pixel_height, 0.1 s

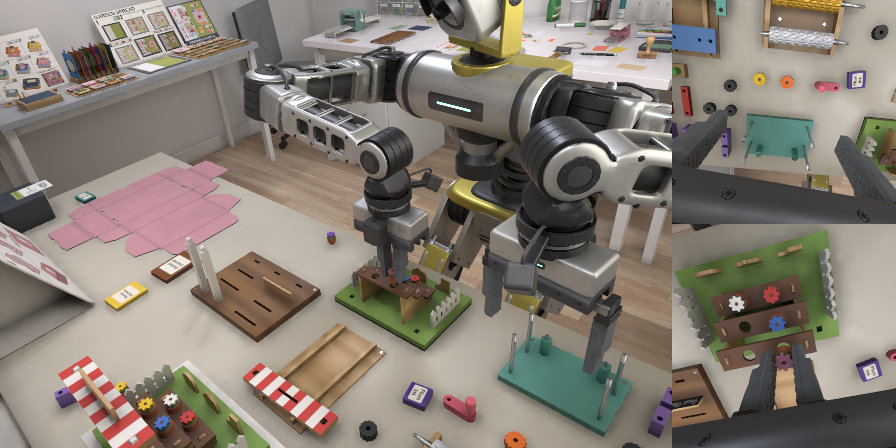R 34 510 640, 0 100 0, 72 0 -70, 17. L 177 420 401, 0 100 0, -63 0 78, 110. Base. Camera 617, -6 54 84, 99 12 0

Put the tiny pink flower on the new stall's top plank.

R392272104500500500483 L538329198 B500500500
